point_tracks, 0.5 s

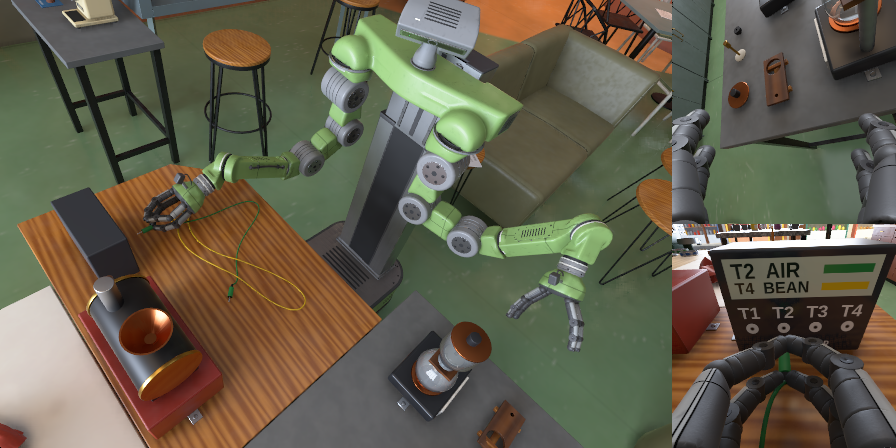R -493 -7 1023, -73 62 -28, -68 -64 35, 0, tips 18 -2 145, 18 6 147, -18 8 147, -18 -8 146. L 500 253 918, -38 92 9, -58 -31 75, 126, tips 18 74 147, 18 -74 147, -18 -74 147, -18 74 147. Base. Camera 942, 19 -61 -77
0: (189.6, 193.7, 1.057)
1: (154.2, 222.8, 1.020)
2: (150.4, 218.0, 1.027)
3: (0.018, -0.002, 0.145)
4: (0.018, 0.006, 0.147)
5: (-0.018, 0.008, 0.147)
6: (-0.018, -0.008, 0.146)
10: (563.0, 282.8, 0.908)
11: (513.2, 312.9, 0.973)
12: (573.3, 344.4, 0.863)
13: (0.018, 0.074, 0.147)
14: (0.018, -0.074, 0.147)
15: (-0.018, -0.074, 0.147)
16: (-0.018, 0.074, 0.147)
base: (0.000, 0.000, 0.000)

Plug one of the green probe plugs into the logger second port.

0: (176.4, 197.6, 1.029)
1: (140.7, 228.6, 0.999)
2: (137.0, 223.6, 1.006)
3: (0.018, 0.034, 0.115)
4: (0.018, -0.047, 0.094)
5: (-0.018, -0.044, 0.096)
6: (-0.018, 0.044, 0.097)
10: (562.8, 283.0, 0.907)
11: (513.1, 313.1, 0.972)
12: (573.1, 344.7, 0.863)
